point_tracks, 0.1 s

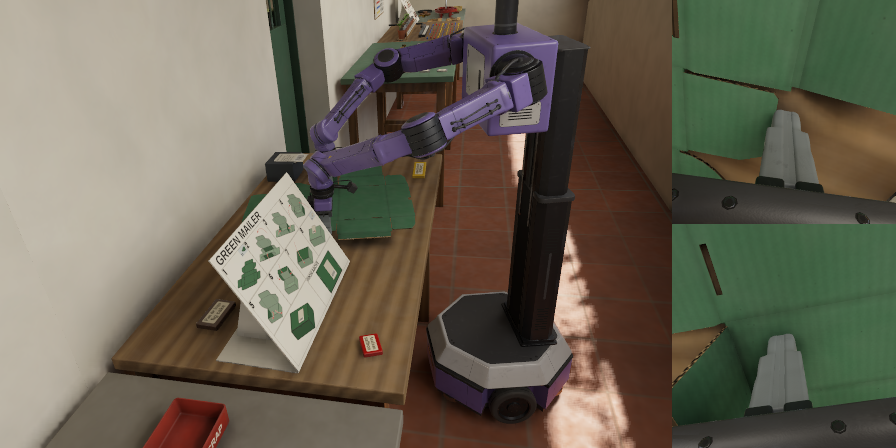R -23 -119 1815, 8 87 48, -2 49 -87, 0. L -28 19 1559, 8 85 53, -1 53 -85, 0. Base. Camera 781, -8 -87 -48
0: (325.4, 157.1, 1.757)
1: (328.6, 187.9, 1.824)
2: (328.4, 190.3, 1.806)
10: (321.8, 194.4, 1.496)
11: (325.6, 231.1, 1.551)
12: (325.8, 227.5, 1.568)
base: (0.000, 0.000, 0.000)

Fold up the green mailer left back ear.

0: (325.6, 158.1, 1.759)
1: (328.8, 188.9, 1.825)
2: (328.7, 191.3, 1.808)
10: (320.8, 191.9, 1.473)
11: (324.9, 224.3, 1.550)
12: (325.0, 219.7, 1.564)
